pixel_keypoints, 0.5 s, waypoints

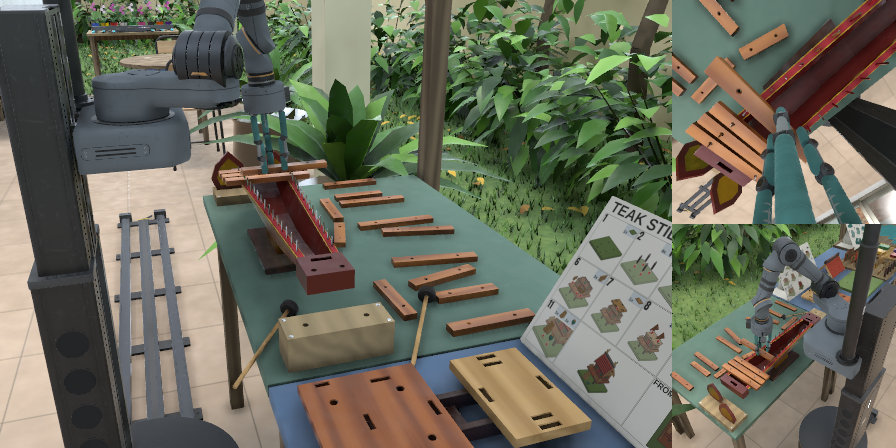R -155 -147 1497, 9 91 39, 29 35 -89, 41. Base. Camera 614, 0 -93 -38

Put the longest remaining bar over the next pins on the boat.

R417343525421408521425416529 B500500500
